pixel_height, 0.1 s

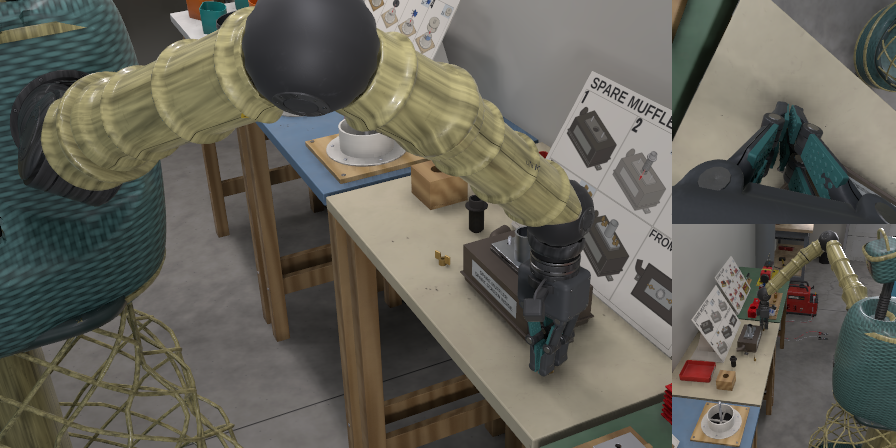R 239 783 939, 0 100 0, -66 0 75, 3. Base. Camera 812, -4 50 86, 100 7 0

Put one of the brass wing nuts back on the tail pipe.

R548355029500500500497
